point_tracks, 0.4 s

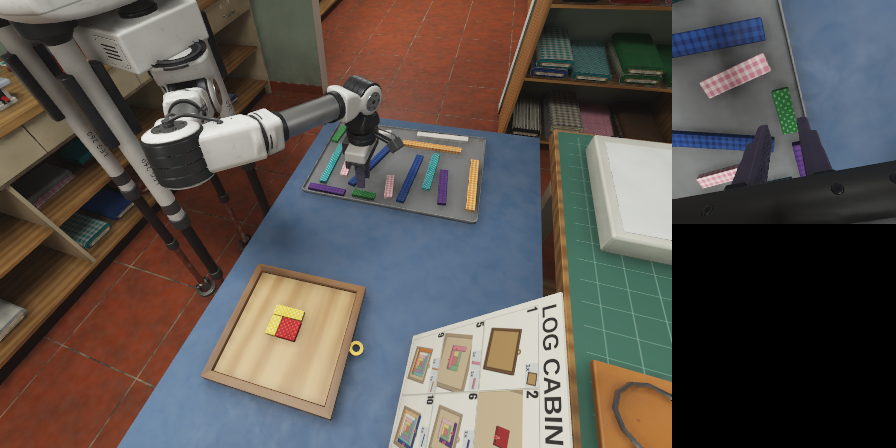R 69 -116 835, 8 64 77, -36 74 -57, 28. Base. Camera 638, -9 -64 -77
0: (361.3, 137.7, 0.743)
1: (365.2, 171.1, 0.849)
2: (359.4, 183.6, 0.821)
base: (0.000, 0.000, 0.000)

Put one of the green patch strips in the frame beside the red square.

0: (361.5, 146.7, 0.762)
1: (365.4, 178.3, 0.868)
2: (359.6, 190.7, 0.840)
